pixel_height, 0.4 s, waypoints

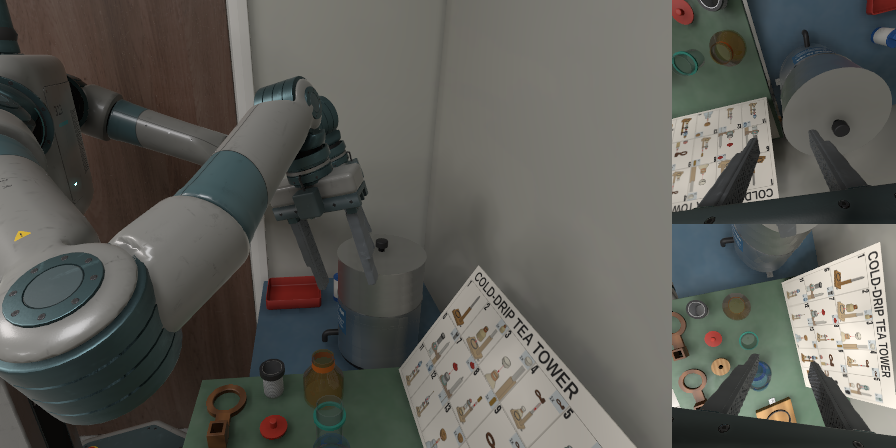R 15 311 531, 30 96 0, 91 -28 -30, 70. L 62 346 759, 39 92 0, 0 0 100, 70. Base. Camera 659, 0 39 92, 100 0 0

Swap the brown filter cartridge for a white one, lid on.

R344275350500500500500 L364235314500500500500 B532508565
